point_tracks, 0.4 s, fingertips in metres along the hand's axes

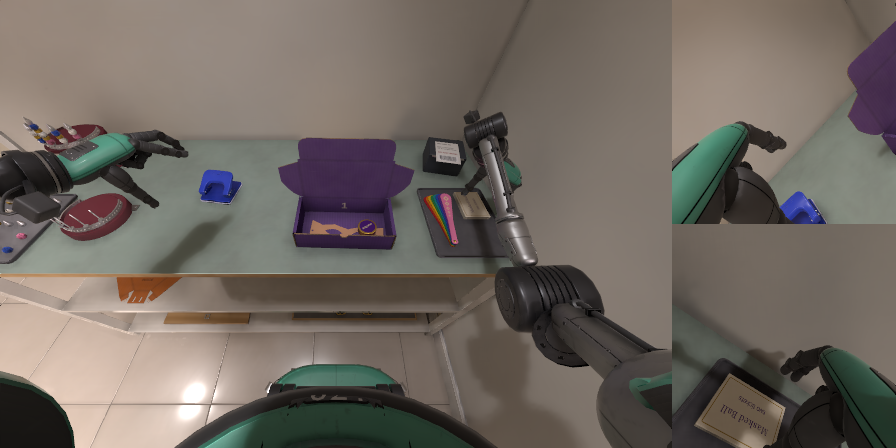R 417 -92 628, 2 58 81, 100 -1 -2, 88, tips 15 -5 125, 24 98 126, 6 98 125, -10 40 66, -21 39 59. L -335 -95 443, 24 19 95, -39 92 -8, 96, tips 15 13 123, 23 -101 126, 6 -107 125, -10 -40 66, -22 -39 60. Base. Head 0 46. Camera 1303, 0 -61 -79
0: (510.0, 154.8, 0.530)
1: (464.1, 190.4, 0.629)
2: (503.4, 190.0, 0.626)
3 thumb: (0.015, -0.005, 0.125)
4 index: (0.024, 0.098, 0.126)
5 middle: (0.006, 0.098, 0.125)
6 ring: (-0.010, 0.040, 0.066)
7 little: (-0.021, 0.039, 0.059)
10: (86.6, 142.7, 0.328)
11: (151.8, 201.3, 0.438)
12: (178.5, 148.6, 0.447)
13 thumb: (0.015, 0.013, 0.123)
14 index: (0.023, -0.101, 0.126)
15 middle: (0.006, -0.107, 0.125)
16 ring: (-0.010, -0.040, 0.066)
17 little: (-0.022, -0.039, 0.060)
base: (0.000, 0.000, 0.000)
head: (0.001, 0.802)

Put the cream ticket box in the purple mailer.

0: (499.5, 166.3, 0.561)
1: (457.3, 198.6, 0.660)
2: (494.8, 198.2, 0.658)
6 ring: (-0.010, 0.040, 0.065)
10: (86.7, 142.5, 0.329)
11: (151.9, 201.2, 0.438)
12: (178.5, 148.5, 0.448)
14 index: (0.024, -0.106, 0.124)
15 middle: (0.006, -0.106, 0.126)
17 little: (-0.021, -0.039, 0.060)
head: (0.001, 0.801)
